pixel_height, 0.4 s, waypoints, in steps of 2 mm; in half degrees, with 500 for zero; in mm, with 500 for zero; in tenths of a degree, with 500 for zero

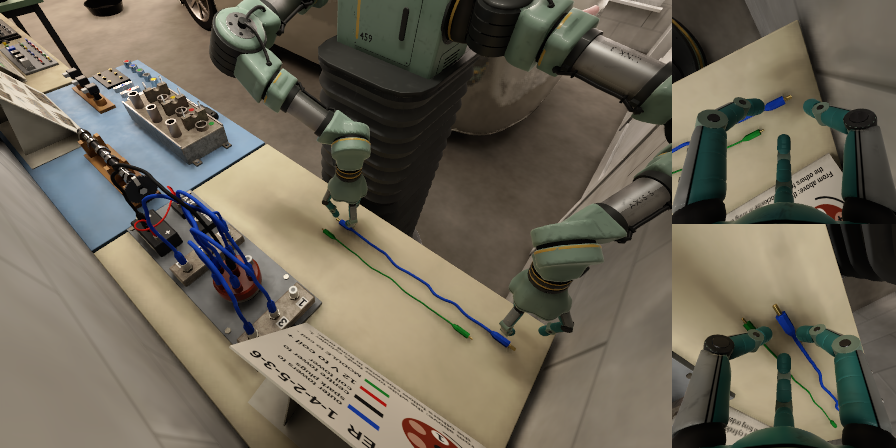R 37 654 522, 0 100 0, 98 0 -22, 33, tips 0 -24 147, 22 12 147, -21 12 146. L 389 615 221, 19 97 -13, 80 -23 -55, 51, tips 0 34 146, 29 -17 147, -29 -17 147. Base. Camera 1535, 1 80 60, 100 -2 0

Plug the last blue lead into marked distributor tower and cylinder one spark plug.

R343224416500500500500t500500500i500500500m500500500 L524321460500500500501t500500500i500500500m500500500 B500500500
